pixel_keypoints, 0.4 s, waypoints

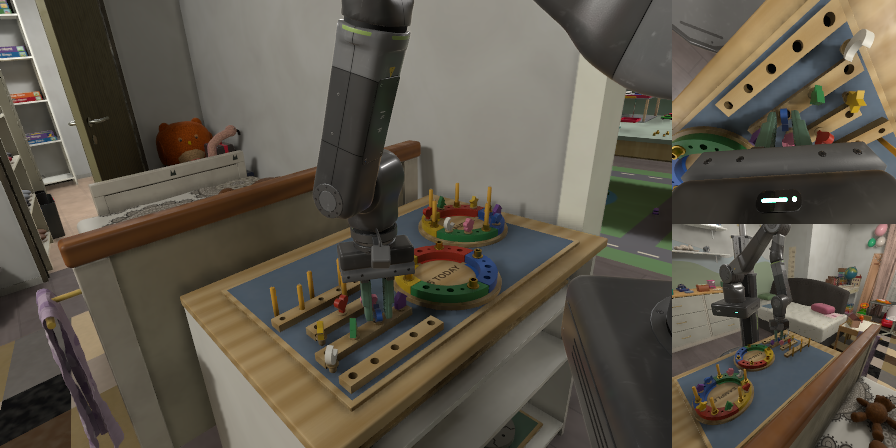R 69 141 666, 9 92 39, -99 12 -7, 21. Base. Camera 439, -9 -92 -39

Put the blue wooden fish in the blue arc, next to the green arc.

R537533502
